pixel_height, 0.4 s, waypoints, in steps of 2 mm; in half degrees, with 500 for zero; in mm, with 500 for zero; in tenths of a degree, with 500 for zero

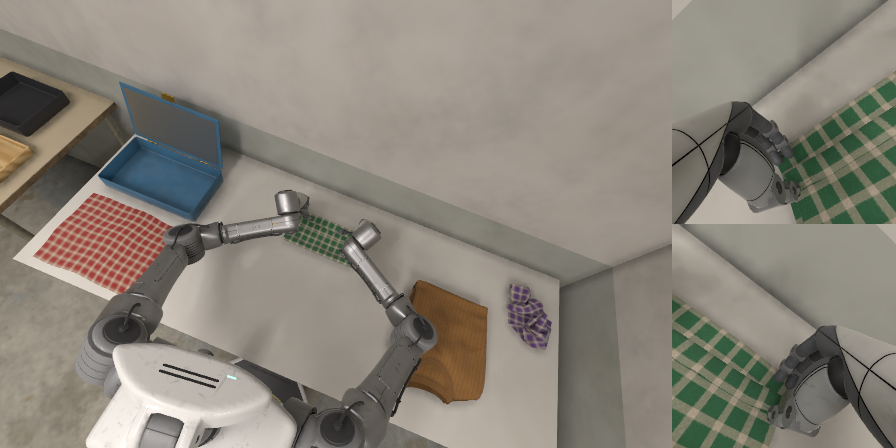R 248 1146 552, -4 99 -10, 36 11 93, 30, tips 15 28 134, 25 74 136, 7 74 135, -11 74 131. L 7 1146 646, -4 99 -10, -36 -11 -93, 29, tips 15 -28 134, 25 -73 135, 6 -74 135, -12 -74 131. Base. Camera 1982, 12 87 47, 99 -14 0

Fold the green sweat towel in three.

R358237420503500498511t499493500i500506500m500507500r500506500 L299213420503500498511t499507500i500494500m500494500r500494500 B500500500
